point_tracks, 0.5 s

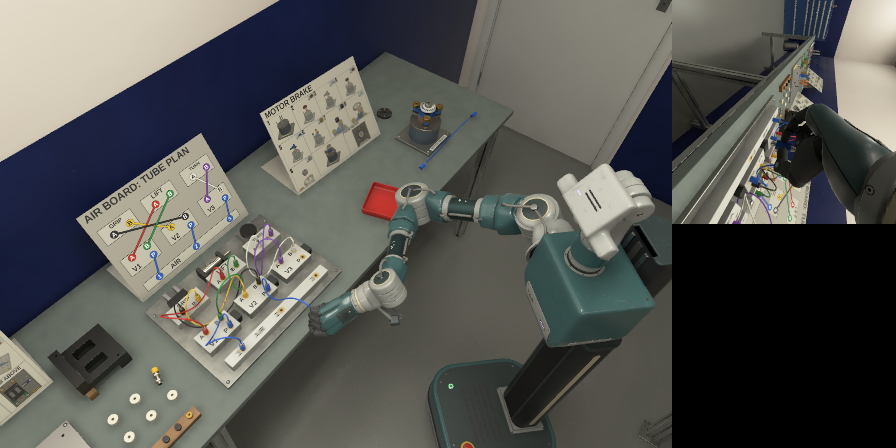R -59 235 1285, -69 1 72, -52 68 -52, 2, tips 17 33 108, 20 56 109, 7 45 63, -10 43 56, -22 42 51. Base. Camera 2100, 0 -62 -79
0: (345.1, 321.8, 1.199)
1: (314.0, 312.4, 1.291)
2: (309.2, 319.2, 1.280)
3: (0.017, 0.033, 0.108)
4: (0.020, 0.056, 0.109)
5: (0.007, 0.045, 0.063)
6: (-0.010, 0.043, 0.056)
7: (-0.022, 0.042, 0.051)
base: (0.000, 0.000, 0.000)

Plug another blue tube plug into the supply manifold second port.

0: (310.1, 298.0, 1.252)
1: (280.2, 293.2, 1.339)
2: (276.2, 299.2, 1.328)
3: (0.019, 0.048, 0.099)
4: (0.021, 0.042, 0.100)
5: (0.007, 0.044, 0.063)
7: (-0.021, 0.042, 0.051)
